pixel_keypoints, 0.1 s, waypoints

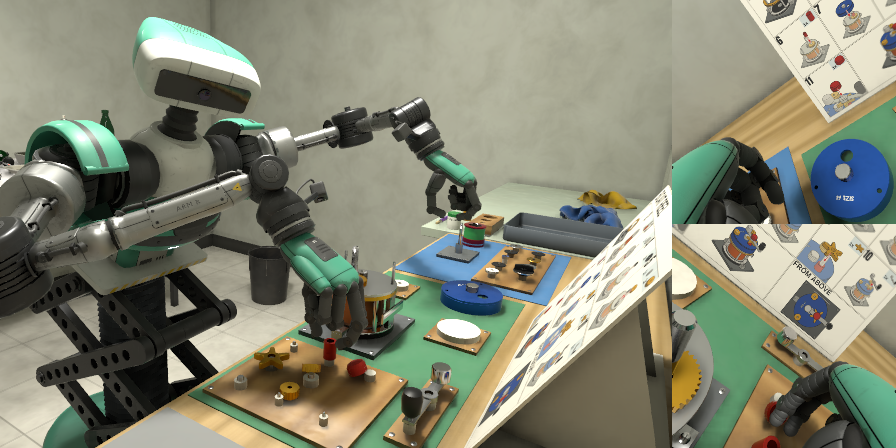R -7 146 664, -6 97 25, 85 18 -49, 28, tips 15 25 124, 24 68 126, 6 68 125, -10 40 66, -21 39 60. L 224 -6 961, -5 97 25, -90 -15 41, 9, tips 18 -30 106, 18 -65 108, 7 -44 74, -10 -40 66, -21 -39 59. Base. Camera 356, 5 -97 -25

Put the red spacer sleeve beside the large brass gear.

R499549507478665509510682506t500499501i500500500m500500500r500500500l500500500 L619403500604492501622496498t500500500i500500500m500500500r500500500l500500499 B499500500
